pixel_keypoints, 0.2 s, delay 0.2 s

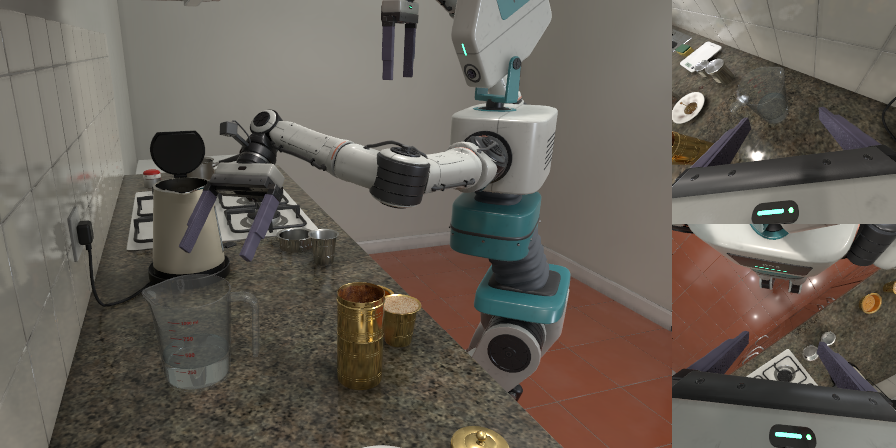R 154 -372 1299, 0 95 32, -46 28 -84, 128. L -206 42 905, -31 86 -40, -86 -8 50, 128. Camera 492, 0 -95 -32

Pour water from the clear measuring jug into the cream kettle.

R563197500 L397472474338559441420569487
